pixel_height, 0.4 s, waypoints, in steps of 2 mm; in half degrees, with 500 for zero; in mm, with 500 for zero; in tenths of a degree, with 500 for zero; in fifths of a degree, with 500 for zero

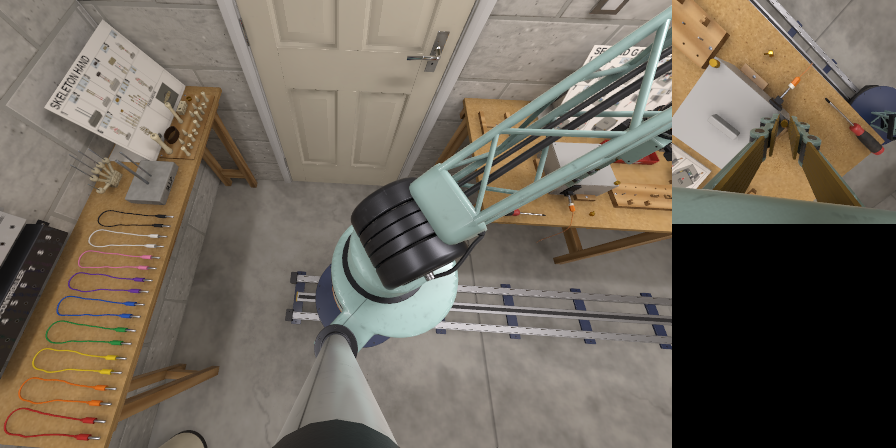R 809 708 444, 0 100 0, -85 0 -52, 20. Base. Head -45 69. Camera 1627, 0 93 36, 100 0 0

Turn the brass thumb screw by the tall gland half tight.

R573177460500424500501 B500500500
